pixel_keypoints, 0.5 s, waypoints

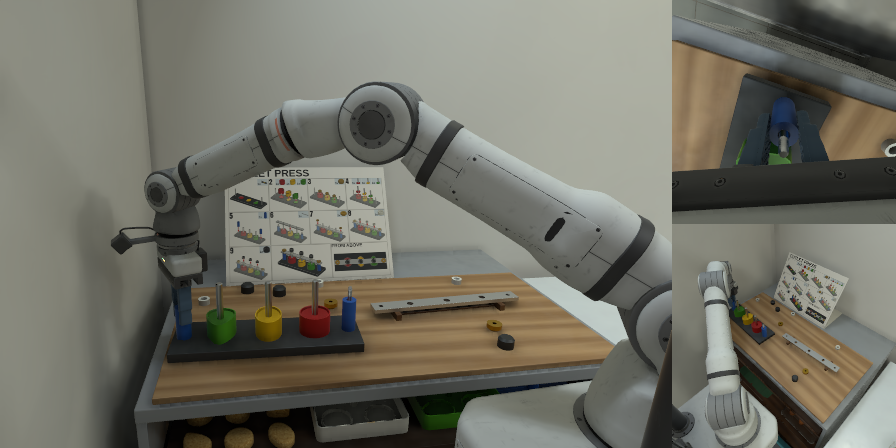R -271 158 811, -3 96 28, -55 -25 80, 25. Base. Camera 469, 3 -96 -29

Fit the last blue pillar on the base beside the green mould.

R342537501352642496343622506
